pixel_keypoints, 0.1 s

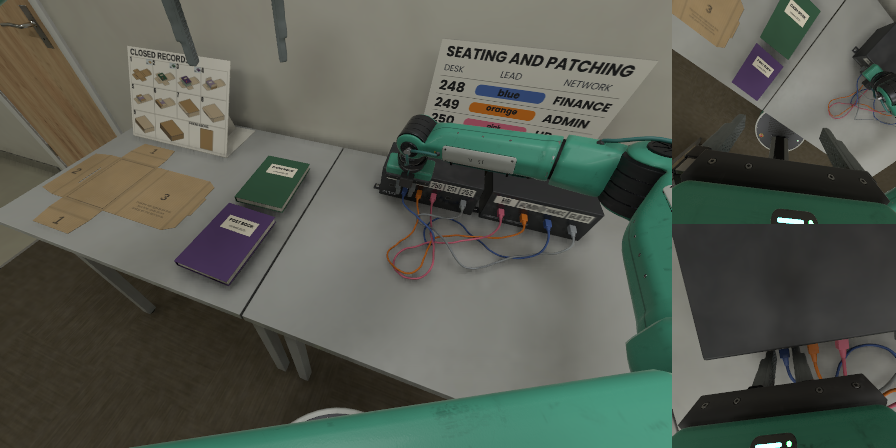R 194 -95 792, 8 45 89, 94 26 -22, 23. L -134 -233 380, 0 66 75, 99 -9 8, 110. Base. Camera 583, 0 -66 -75

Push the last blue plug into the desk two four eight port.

R574408500558446501576452498 L371098499449240500352246500 B500500500
